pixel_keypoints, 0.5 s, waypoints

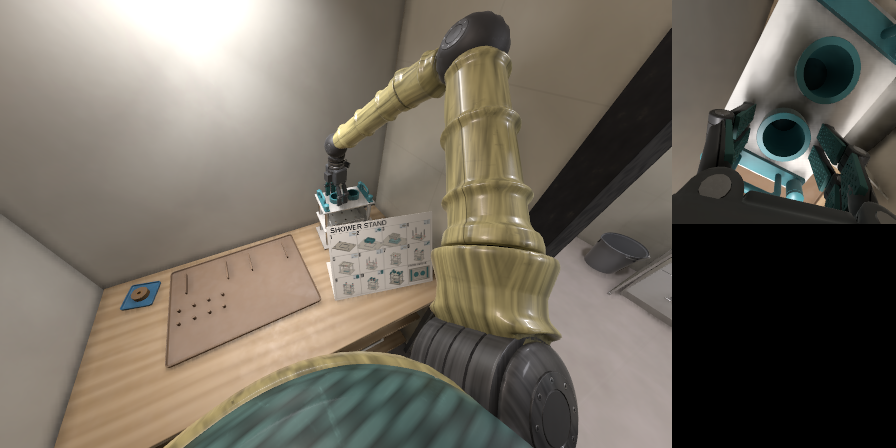R 1 -120 981, 0 73 68, 56 56 -61, 78. Base. Head -36 43. Camera 828, 0 -73 -68

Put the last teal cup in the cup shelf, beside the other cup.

R499403456493435461506451459 B500500500 E501500
